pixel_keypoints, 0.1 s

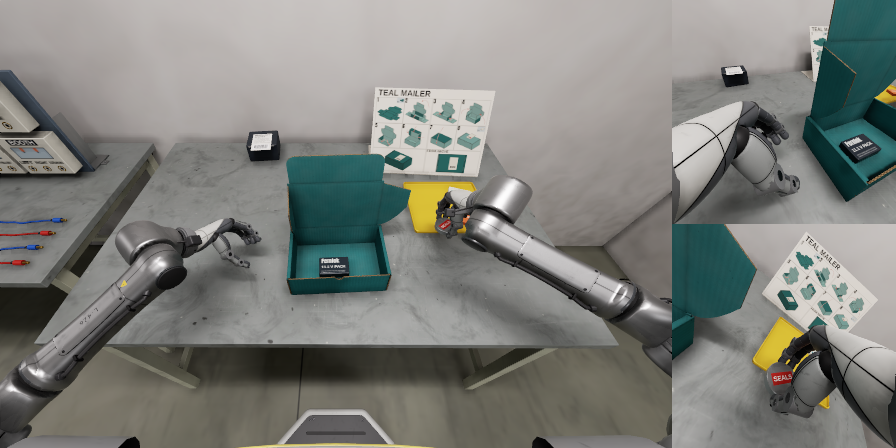R 301 3 732, 0 65 76, 1 -76 65, 47, tips 14 20 134, 26 84 135, 7 83 135, -12 47 60. L -221 68 686, 57 56 60, -6 75 -66, 60, tips 12 -13 134, 25 -89 136, 6 -89 135, -12 -89 131. Base. Head 0 49. Camera 669, 0 -65 -76

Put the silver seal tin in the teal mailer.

R615464459602525468597502458t499516497i499493499m500490498r500499500 L374499500408559496418518504t500500500i500500500m500500500r500500499 B500500500 E500500
